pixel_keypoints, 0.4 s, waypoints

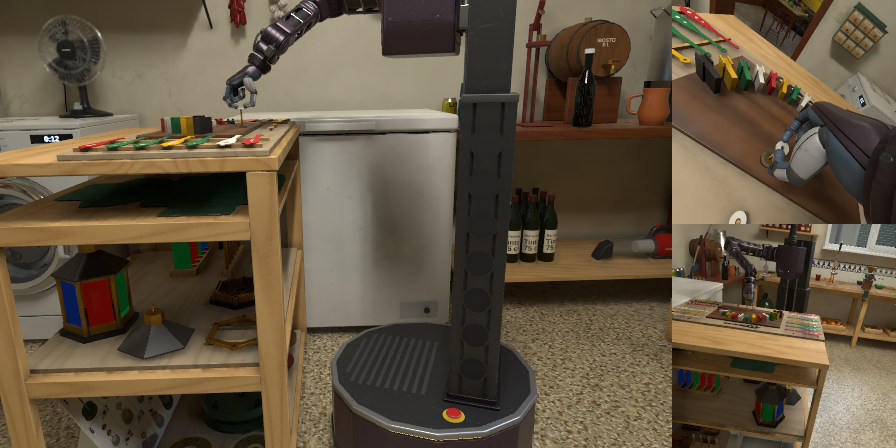R -249 -296 1262, 2 100 10, -100 3 -2, 7, tips 15 24 90, 15 48 92, 6 37 54, -8 36 48, -18 34 44. Base. Camera 944, -2 -96 -27

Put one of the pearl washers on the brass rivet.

R403269504408339504400338504t500502498i501496498m500500500r500500500l500499501 B500500500
